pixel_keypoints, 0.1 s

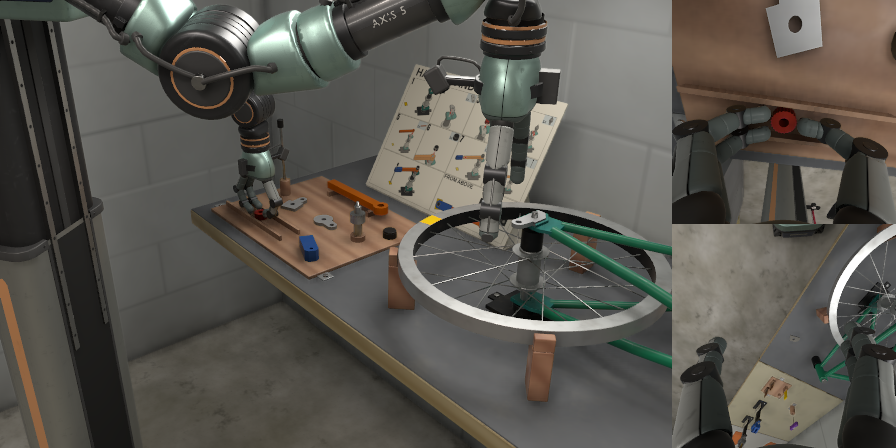R 169 -30 741, 2 90 44, 32 -42 85, 126, tips 0 -75 146, 12 74 147, -12 74 147. L -160 -21 1519, 2 90 44, 67 31 -67, 26, tips 0 22 130, 12 -21 131, -12 -21 131. Base. Camera 1461, -2 -90 -44

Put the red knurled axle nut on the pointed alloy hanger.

R671285500 L420405500430487502419480498t500496500i500505500m500505500 B500500500
